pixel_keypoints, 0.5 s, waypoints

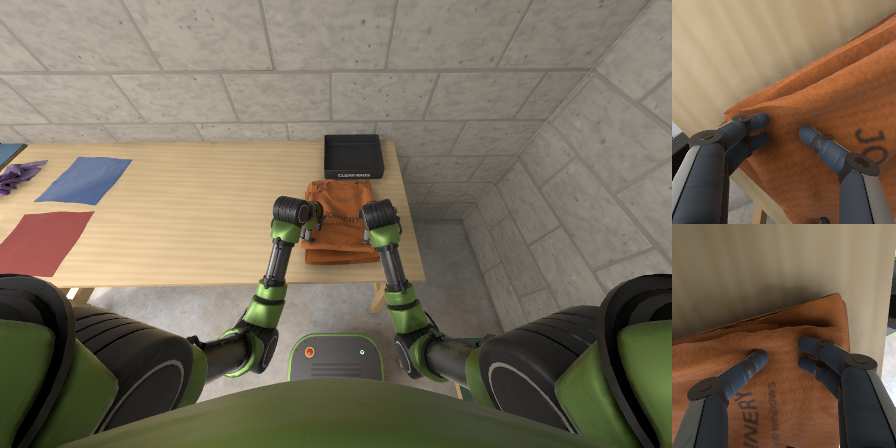R 118 34 814, -1 52 85, -11 85 -52, 32, tips 0 -26 145, 12 23 146, -12 22 146. L -78 32 815, 0 52 85, 56 -71 43, 32, tips 0 25 146, 12 -24 146, -12 -23 146. Base. Head 0 58. Camera 772, 0 -53 -85

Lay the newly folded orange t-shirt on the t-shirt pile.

R537487505532504507532526499t500501500i500506501m500508501 L476487502484506504473524498t500500499i500498502m500493502 B500500500
